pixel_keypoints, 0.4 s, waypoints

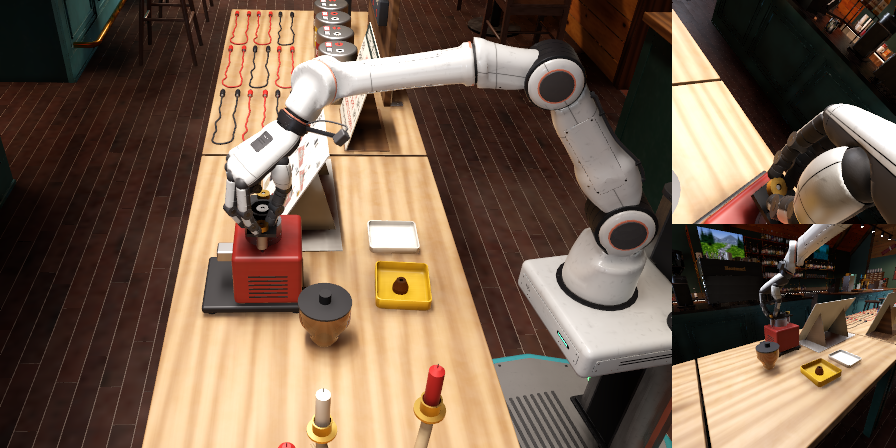R -146 -5 1295, -4 80 60, -87 27 -42, 14, tips 19 46 176, 34 82 178, 9 81 177, -14 57 87, -30 57 78. Base. Camera 1780, 4 -80 -60

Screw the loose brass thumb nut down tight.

R423417499430495495420495504t506532488i496481493m499486493r500501494l500502495 B500500500
